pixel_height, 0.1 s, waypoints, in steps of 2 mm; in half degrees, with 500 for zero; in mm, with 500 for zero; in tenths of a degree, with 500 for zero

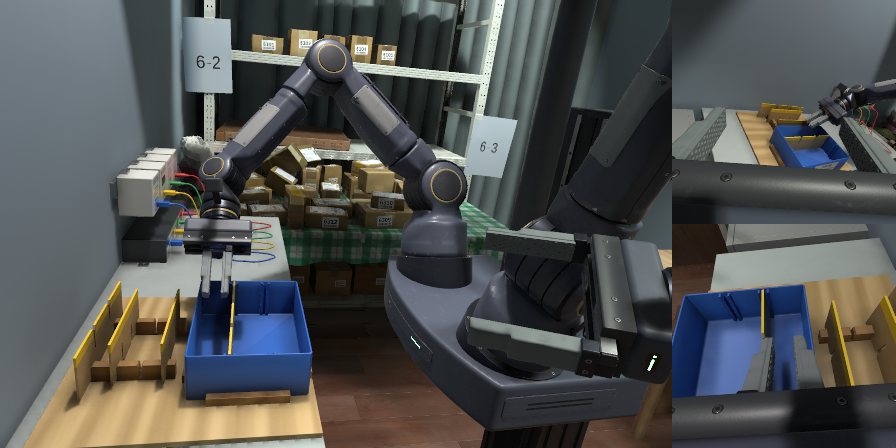R -163 348 665, 14 63 -77, -98 0 -18, 18. L 146 155 350, -93 7 37, 33 -31 89, 110. Base. Camera 1276, 3 32 95, 100 -9 0

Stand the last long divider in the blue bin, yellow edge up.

R168286465500500500500 L491280561 B500500500
